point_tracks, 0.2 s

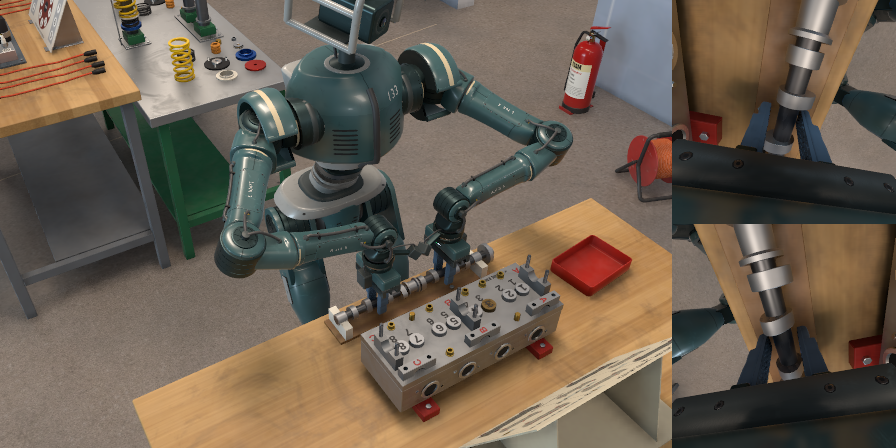R 92 178 1537, 2 76 65, 50 55 -67, 31. L 253 117 1604, 2 77 64, -50 -55 67, 31. Base. Camera 1162, -2 -77 -64
0: (377.1, 263.1, 1.460)
1: (369.8, 294.6, 1.554)
2: (382.1, 308.8, 1.520)
10: (446.8, 234.4, 1.526)
11: (435.9, 266.3, 1.621)
12: (449.1, 279.3, 1.587)
base: (0.000, 0.000, 0.000)

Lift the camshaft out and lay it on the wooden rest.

0: (377.1, 263.2, 1.460)
1: (368.8, 293.5, 1.557)
2: (383.1, 310.1, 1.517)
10: (446.7, 234.5, 1.527)
11: (434.9, 265.3, 1.625)
12: (450.2, 280.4, 1.585)
